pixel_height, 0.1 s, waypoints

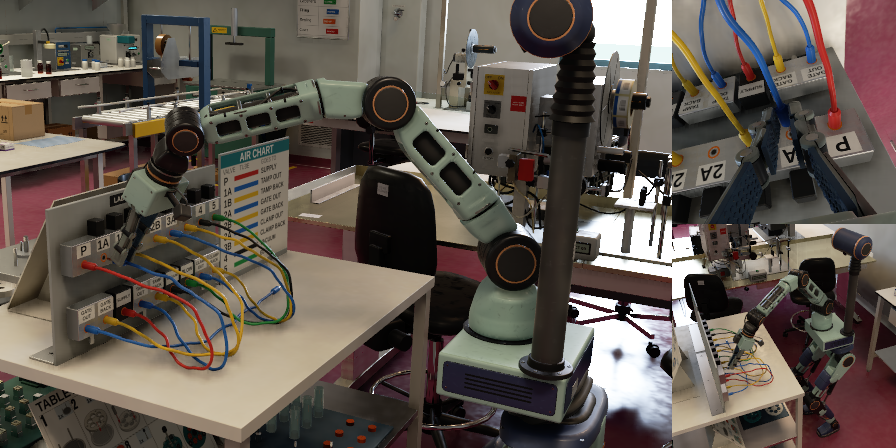R -377 470 1508, -45 86 24, -45 1 -89, 13. Base. Camera 678, 1 26 97, 100 -3 0

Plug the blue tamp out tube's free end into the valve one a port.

R120251207500500500487 B500500500
